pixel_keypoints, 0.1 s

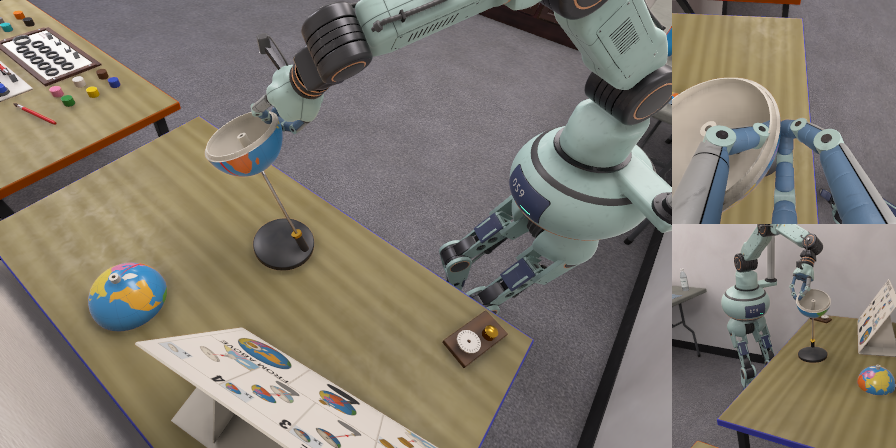R -112 -198 707, -45 13 88, 87 -13 47, 0, tips 0 -13 144, 6 -2 145, -2 2 145. Base. Camera 741, 6 -62 -78

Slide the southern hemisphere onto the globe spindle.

R465309512429351499457350522t500523485i464485466m532481466
